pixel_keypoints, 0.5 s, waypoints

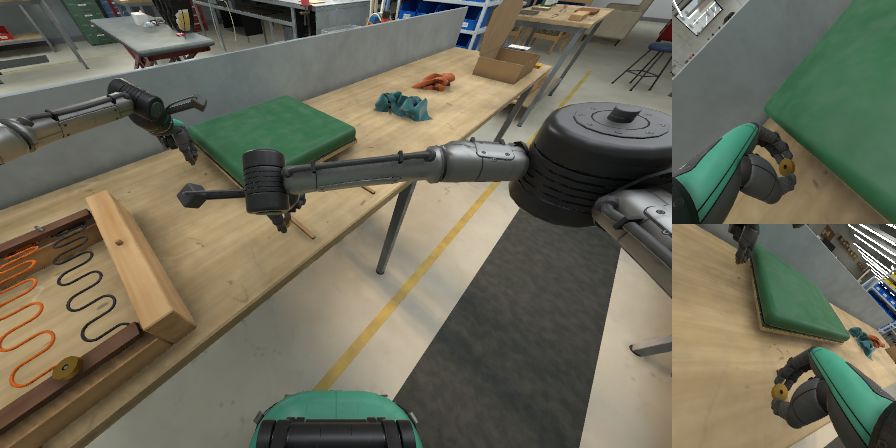R -113 -6 481, -1 62 78, -14 -78 62, 16, tips 15 29 124, 24 60 125, 6 61 125, -10 40 59, -21 40 53. L -416 -192 644, -2 64 77, 42 71 -57, 18, tips 15 -30 124, 24 -63 125, 6 -64 125, -10 -41 58, -21 -40 53. Base. Head 0 38. Camera 418, 1 -65 -76

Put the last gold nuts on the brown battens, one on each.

R480374450484459469481449450t502521493i498489496m500490496r500501497l500501498 L335299339361382369361374359t501484495i499507498m499509497r499498498l500498498
